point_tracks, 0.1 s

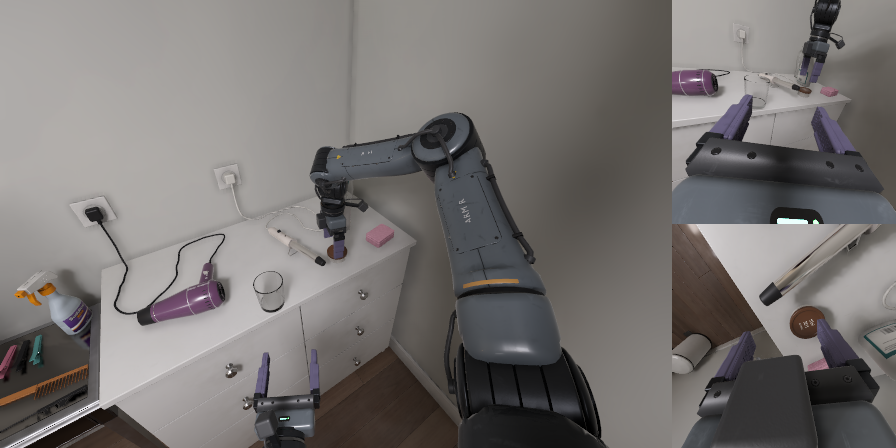R -9 61 847, 0 80 61, -32 -57 75, 90. L -91 271 543, -7 -61 79, 100 -4 5, 84. Head -74 37. Camera 1508, 0 -79 -61
0: (331.9, 210.9, 0.774)
1: (338.0, 254.3, 0.806)
2: (326.8, 232.1, 0.888)
10: (284.4, 432.3, 0.448)
11: (315.4, 357.3, 0.546)
12: (262.8, 360.9, 0.541)
head: (-1.286, 0.653)

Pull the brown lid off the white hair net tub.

0: (334.2, 210.1, 0.805)
1: (339.9, 252.0, 0.836)
2: (329.0, 230.6, 0.919)
10: (284.4, 432.2, 0.449)
11: (315.4, 357.3, 0.546)
12: (262.9, 360.8, 0.541)
head: (-1.284, 0.653)
